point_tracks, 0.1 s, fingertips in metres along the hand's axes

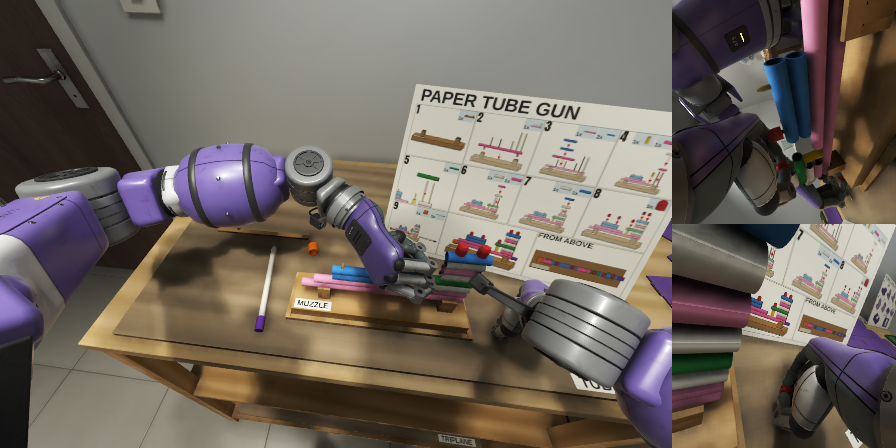R 279 162 439, -5 65 76, 76 -47 45, 2, tips 17 33 106, 18 58 108, 6 44 74, -10 40 66. L 137 67 365, 94 26 22, 4 -71 70, 2, tips 18 -34 106, 18 -57 108, 7 -44 67, -10 -41 60. Base. Head 28 46. Camera 433, 0 -69 -72
0: (550.3, 287.0, 0.348)
1: (498.8, 324.6, 0.434)
2: (505.1, 316.0, 0.444)
3 thumb: (0.017, 0.033, 0.106)
4 index: (0.018, 0.058, 0.108)
5 middle: (0.006, 0.044, 0.074)
6 ring: (-0.010, 0.040, 0.066)
10: (353.5, 250.6, 0.339)
11: (431.7, 264.6, 0.373)
12: (435.3, 277.9, 0.357)
13 thumb: (0.018, -0.034, 0.106)
14 index: (0.018, -0.057, 0.108)
15 middle: (0.007, -0.044, 0.067)
16 ring: (-0.010, -0.041, 0.060)
base: (0.000, 0.000, 0.000)
head: (0.490, 0.803)

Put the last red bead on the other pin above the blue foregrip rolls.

0: (550.4, 286.7, 0.348)
1: (499.2, 324.0, 0.434)
2: (504.8, 316.3, 0.444)
3 thumb: (0.018, 0.036, 0.105)
4 index: (0.019, 0.056, 0.107)
5 middle: (0.006, 0.044, 0.071)
6 ring: (-0.010, 0.040, 0.064)
10: (353.9, 249.8, 0.338)
11: (432.4, 264.3, 0.371)
12: (435.7, 276.6, 0.357)
13 thumb: (0.018, -0.035, 0.105)
14 index: (0.019, -0.054, 0.107)
16 ring: (-0.010, -0.042, 0.059)
head: (0.487, 0.803)
